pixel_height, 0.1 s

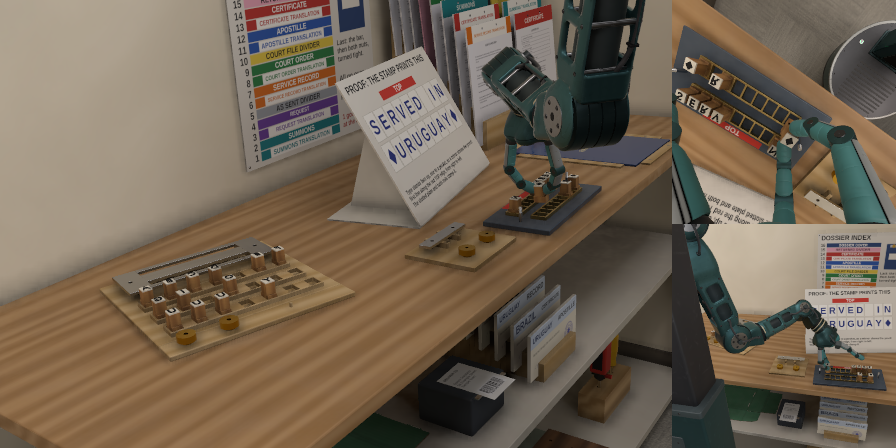R 325 446 1368, 15 98 11, -55 17 -81, 85, tips 0 -120 129, 14 8 150, -14 8 150. Base. Camera 519, -3 34 94, 100 8 0

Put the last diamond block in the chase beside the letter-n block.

R539191058498499497484t500499499i494497497m506497497 B500500500
